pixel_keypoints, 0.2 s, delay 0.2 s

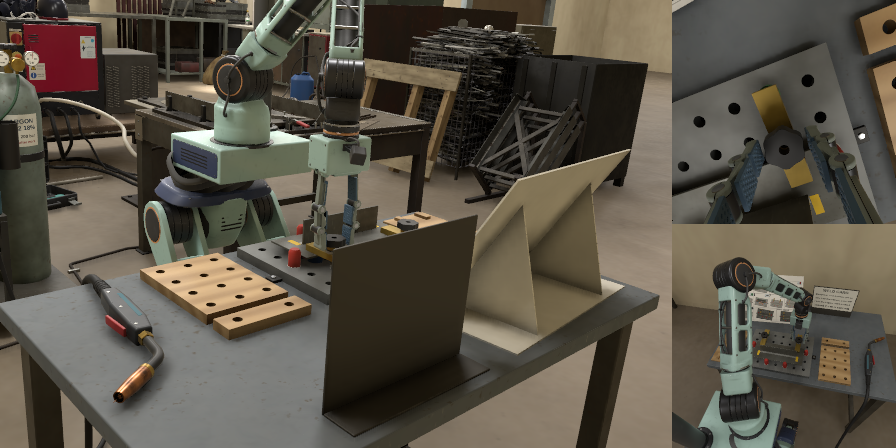R -3 20 1253, -6 95 31, -80 14 -58, 50. Base. Camera 488, 7 -95 -31

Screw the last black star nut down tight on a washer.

R502418500499506510496524489 B500500500
